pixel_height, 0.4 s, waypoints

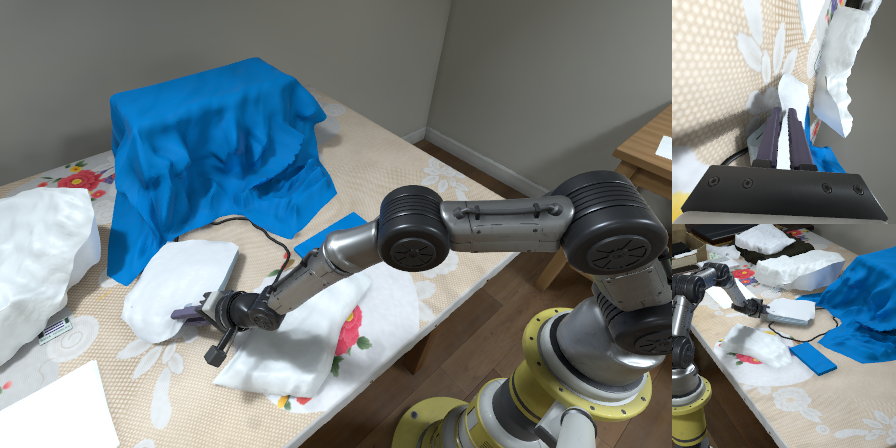R -307 622 349, -84 50 21, -49 -86 13, 11. Camera 658, 0 71 70, 100 0 0

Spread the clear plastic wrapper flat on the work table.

R179313049500500500489
